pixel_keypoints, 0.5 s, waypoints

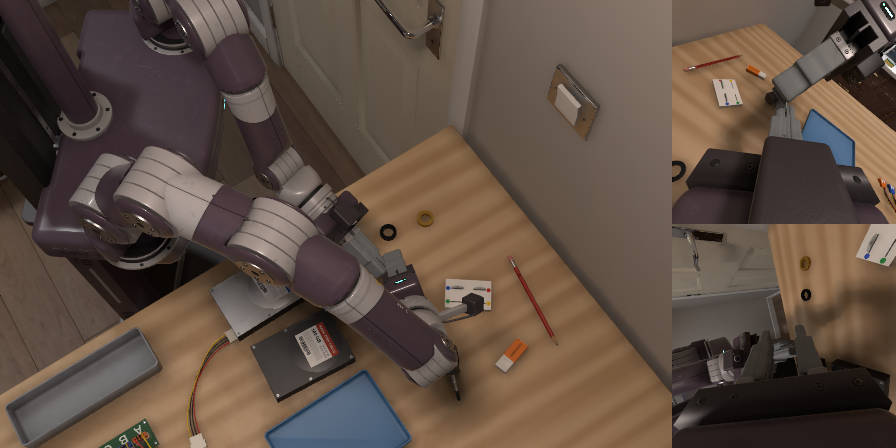R 94 68 1347, -12 -48 87, 34 80 49, 30. L 67 68 1370, 70 71 3, -57 59 -56, 0. Camera 2256, -5 -40 -91

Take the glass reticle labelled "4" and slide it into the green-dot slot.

R573629502555552505560577499 L488482500538568500545557500
